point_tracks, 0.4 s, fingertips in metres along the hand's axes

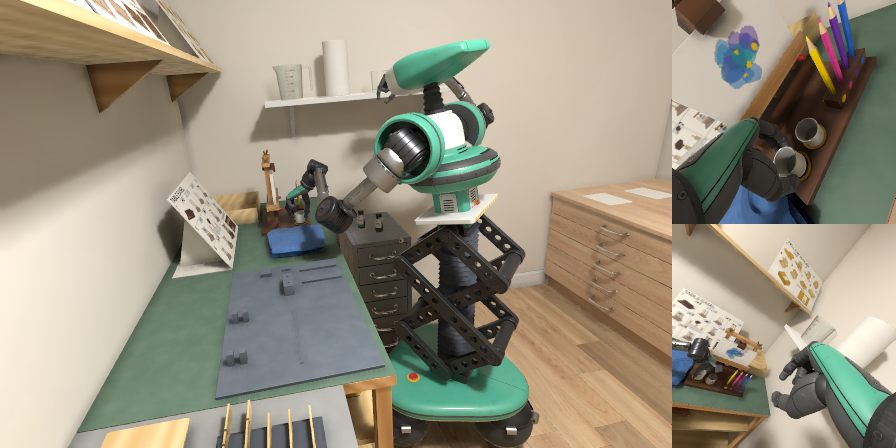R 188 -502 1543, -43 82 38, -89 -46 -1, 9, tips 15 29 125, 15 64 126, 7 43 74, -10 40 66, -22 39 60. L -149 -39 1581, 6 95 32, 92 7 -38, 36, tips 15 -19 124, 24 -71 125, 7 -70 125, -10 -43 56, -22 -42 51. Base. Camera 1315, -8 -94 -34
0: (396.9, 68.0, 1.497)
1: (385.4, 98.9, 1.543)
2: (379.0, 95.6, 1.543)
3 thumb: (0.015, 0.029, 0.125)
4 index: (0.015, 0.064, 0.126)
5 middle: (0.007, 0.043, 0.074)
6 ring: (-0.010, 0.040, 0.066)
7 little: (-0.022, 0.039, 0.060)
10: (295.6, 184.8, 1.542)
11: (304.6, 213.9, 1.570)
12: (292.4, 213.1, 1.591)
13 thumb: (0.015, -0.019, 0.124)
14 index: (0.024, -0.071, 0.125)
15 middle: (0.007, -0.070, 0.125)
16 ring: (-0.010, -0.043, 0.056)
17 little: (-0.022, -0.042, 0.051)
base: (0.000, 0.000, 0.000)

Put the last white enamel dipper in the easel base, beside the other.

0: (396.9, 67.9, 1.497)
1: (385.4, 98.9, 1.543)
2: (379.0, 95.5, 1.543)
6 ring: (-0.011, 0.040, 0.066)
7 little: (-0.021, 0.038, 0.060)
10: (295.8, 186.5, 1.544)
11: (303.2, 215.3, 1.576)
12: (294.2, 214.7, 1.591)
13 thumb: (0.016, -0.031, 0.122)
14 index: (0.023, -0.067, 0.124)
15 middle: (0.006, -0.062, 0.122)
17 little: (-0.021, -0.041, 0.051)
